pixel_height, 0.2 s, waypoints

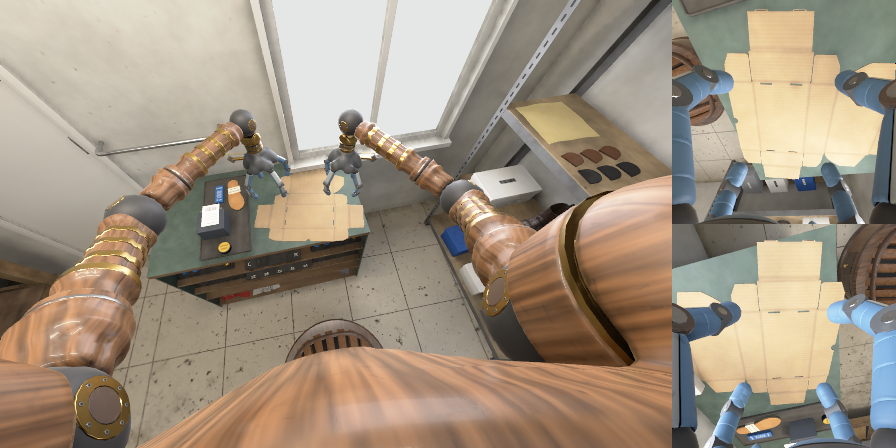R 23 772 640, -9 99 -7, -71 -11 -70, 129, tips 0 -74 179, 74 0 179, 0 74 179, -74 0 179. L -274 772 635, 9 99 -7, -71 12 70, 148, tips 0 84 179, 83 0 179, 0 -83 179, -84 0 179. Base. Camera 996, 0 87 49, 100 0 0

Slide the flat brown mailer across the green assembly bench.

R340185205500500500500t500499500i500500500m500500500r500500500 L271186205500500500501t500500500i501500500m500499500r500500500 B500500500
